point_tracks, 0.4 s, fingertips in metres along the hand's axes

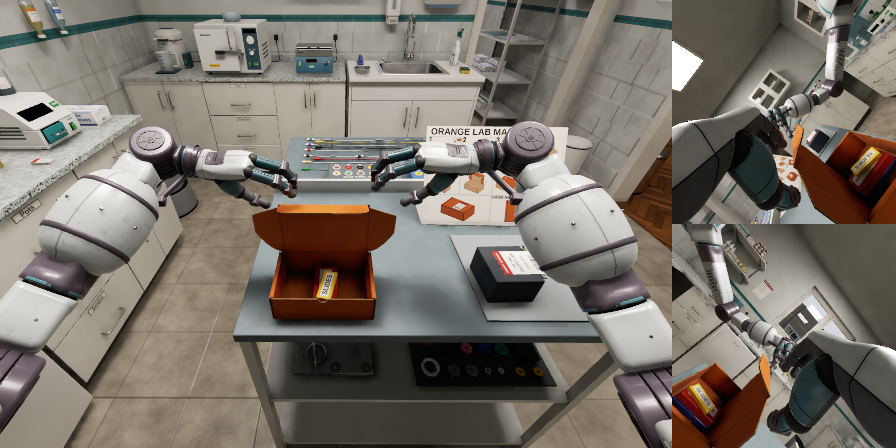R 122 -70 649, -65 44 63, -76 -39 -52, 71, tips 21 12 153, 30 104 154, 6 103 154. L -134 -62 683, 66 44 61, -75 29 60, 70, tips 21 -13 153, 30 -103 155, 5 -103 154. Base. Head 0 38. Camera 1456, 0 -79 -62
0: (441.9, 157.4, 0.574)
1: (406.5, 198.9, 0.673)
2: (378.0, 179.9, 0.626)
3 thumb: (0.021, 0.012, 0.153)
4 index: (0.030, 0.104, 0.154)
5 middle: (0.006, 0.103, 0.154)
10: (227.5, 165.1, 0.609)
11: (262.5, 201.6, 0.710)
12: (287.9, 187.7, 0.656)
13 thumb: (0.021, -0.013, 0.153)
14 index: (0.030, -0.103, 0.155)
15 middle: (0.005, -0.103, 0.154)
base: (0.000, 0.000, 0.000)
head: (0.001, 0.664)

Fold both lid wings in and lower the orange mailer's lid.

0: (417.6, 166.2, 0.605)
1: (386.1, 202.7, 0.706)
2: (358.4, 188.2, 0.653)
4 index: (0.030, 0.103, 0.154)
5 middle: (0.005, 0.103, 0.154)
10: (227.0, 165.6, 0.609)
11: (262.2, 202.0, 0.709)
12: (287.6, 188.0, 0.655)
